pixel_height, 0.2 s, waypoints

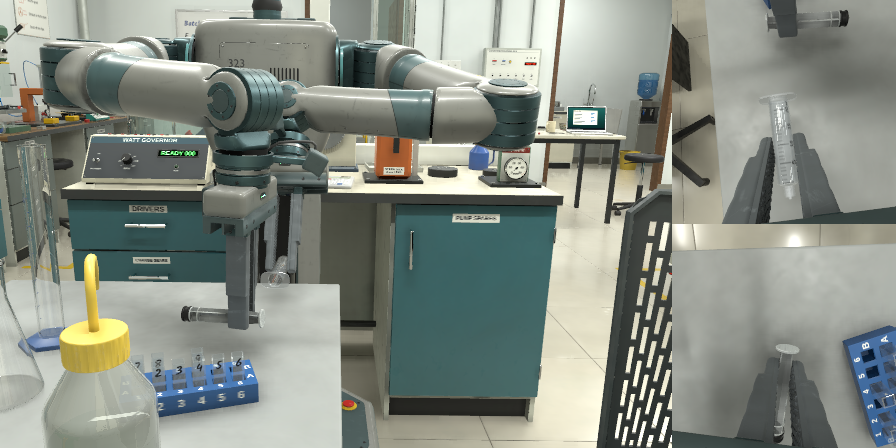R -113 277 660, -4 100 1, -18 0 -98, 12. L -79 262 822, -2 87 -49, -100 1 6, 20. Base. Camera 324, 0 24 97, 100 -1 0

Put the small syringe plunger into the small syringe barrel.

R243313049500527500488 L280263062500500500480 B500500500
